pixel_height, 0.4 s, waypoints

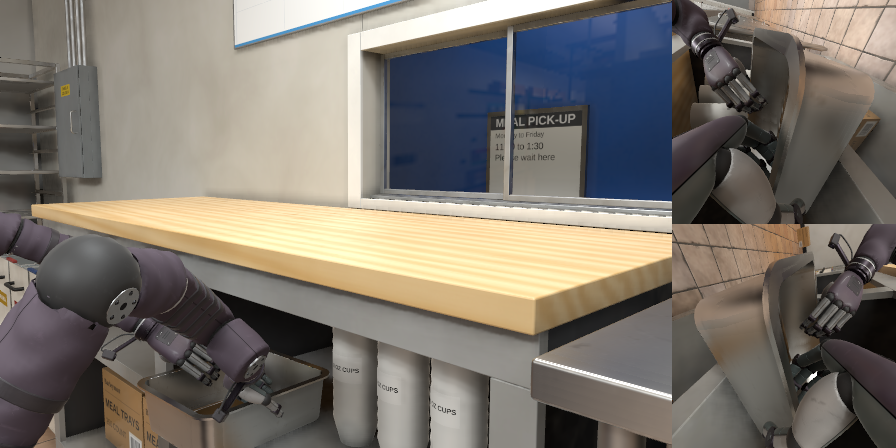R -130 465 1057, 49 73 49, -71 0 71, 32, tips 15 19 140, 21 66 140, 4 65 141, -12 66 136, -27 68 121. L -296 466 1223, 49 72 49, -71 0 71, 32, tips 15 -18 139, 21 -65 141, 4 -66 141, -13 -66 136, -27 -68 121. Camera 537, 0 11 99, 100 1 0

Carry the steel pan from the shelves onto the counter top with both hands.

R271410064500500500487t500506500i500494500m500494500r500495500l500495500 L205378065500499499486t501487498i500508498m500505499r500507500l500507499
